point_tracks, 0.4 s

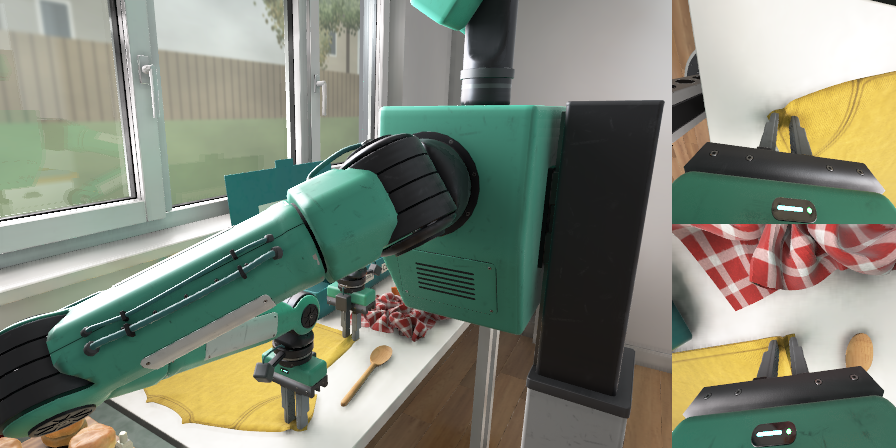R 36 269 1112, 0 97 24, 83 13 -54, 16. L -71 344 807, 1 97 25, -82 -13 56, 17. Base. Camera 543, 0 -97 -24
0: (350.2, 286.8, 1.083)
1: (343.6, 330.6, 1.122)
2: (356.2, 334.6, 1.102)
10: (292.6, 356.1, 0.778)
11: (287.0, 412.6, 0.818)
12: (303.1, 420.4, 0.797)
base: (0.000, 0.000, 0.000)

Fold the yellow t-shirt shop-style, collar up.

0: (348.4, 287.3, 1.087)
1: (343.1, 331.3, 1.124)
2: (353.2, 334.5, 1.108)
10: (290.6, 356.3, 0.782)
11: (286.5, 413.6, 0.819)
12: (299.2, 419.8, 0.803)
